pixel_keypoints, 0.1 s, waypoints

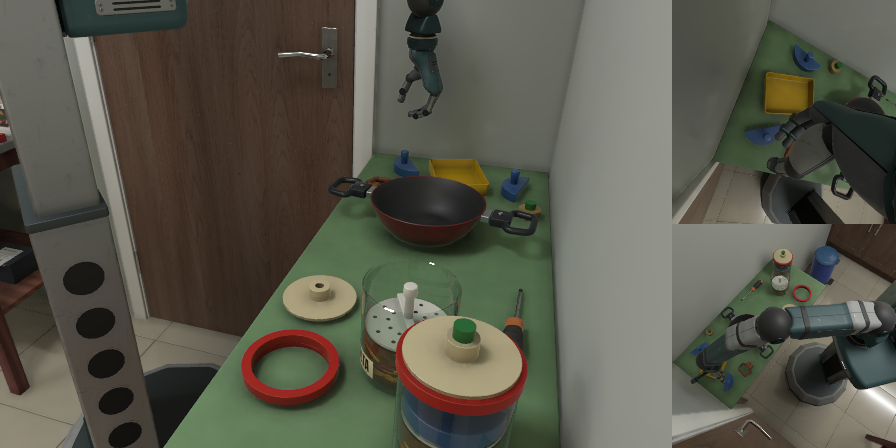R 168 -276 1269, -46 52 72, 61 78 -16, 27, tips 15 26 124, 24 68 125, 7 67 125. Base. Camera 531, 0 -88 -48

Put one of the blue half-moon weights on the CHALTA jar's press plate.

R600297519564339518577361518t500500500i500500500m500500500 B500500501
